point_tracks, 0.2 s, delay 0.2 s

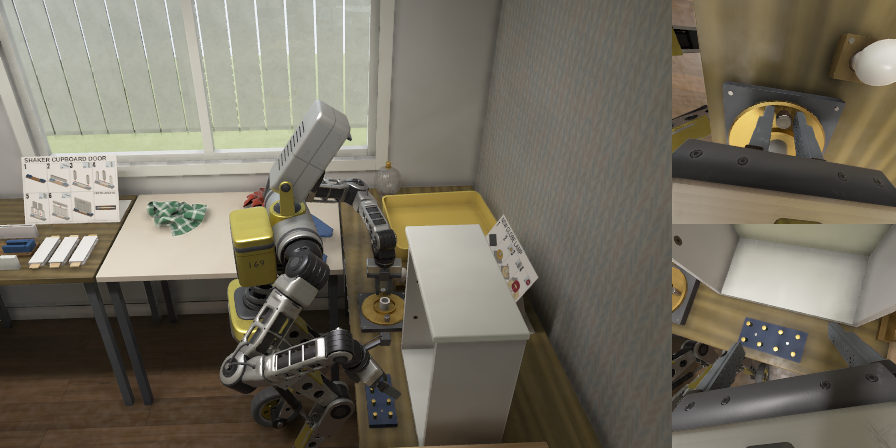R 115 383 1360, 51 53 68, 48 48 -73, 110. L 157 223 1818, 1 83 55, 100 1 -3, 26. Base. Camera 1231, -1 -84 -55
0: (357.6, 359.3, 1.279)
1: (367.1, 359.2, 1.408)
2: (395.6, 394.7, 1.313)
10: (383.4, 261.1, 1.751)
11: (389.0, 289.8, 1.817)
12: (375.2, 289.6, 1.819)
base: (0.000, 0.000, 0.000)

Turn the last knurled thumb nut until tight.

0: (357.7, 359.2, 1.279)
1: (367.2, 359.1, 1.408)
2: (395.7, 394.6, 1.313)
10: (383.6, 261.3, 1.751)
11: (386.5, 289.9, 1.817)
12: (377.8, 289.8, 1.817)
